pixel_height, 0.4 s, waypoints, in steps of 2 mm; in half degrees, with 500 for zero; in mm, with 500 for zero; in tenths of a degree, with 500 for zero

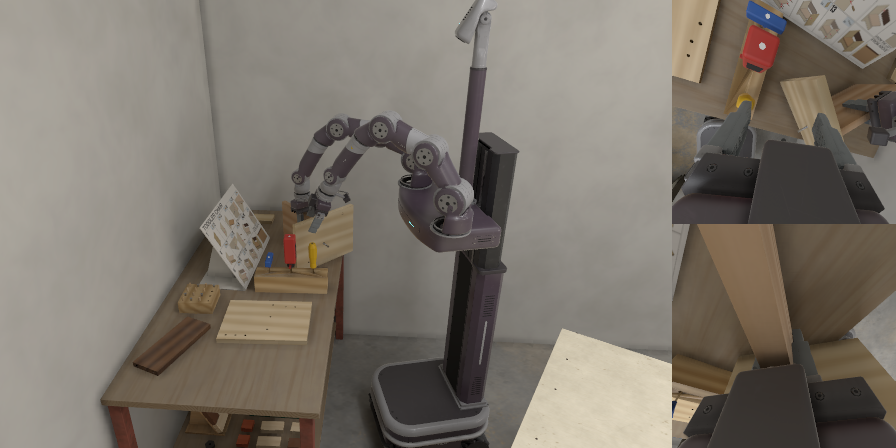R -135 1023 1997, 4 100 -5, 76 0 65, 22. L -90 883 1758, -38 90 19, -10 -24 96, 80. Base. Camera 1908, 0 45 89, 100 0 0

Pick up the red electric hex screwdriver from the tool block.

R304224444500500499478 L303231502472519502500 B500500500
